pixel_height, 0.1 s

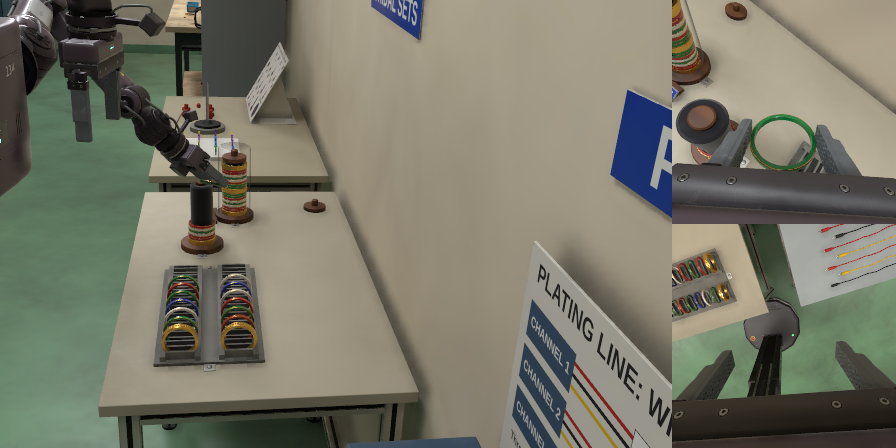R -324 310 1074, 0 100 0, -6 0 -100, 110. L -266 649 1784, 62 71 34, 64 -20 -74, 68. Base. Camera 858, 2 39 92, 100 -5 0

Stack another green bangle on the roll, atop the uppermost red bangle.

R098121548500500500500 L209176209514510491492 B500500500
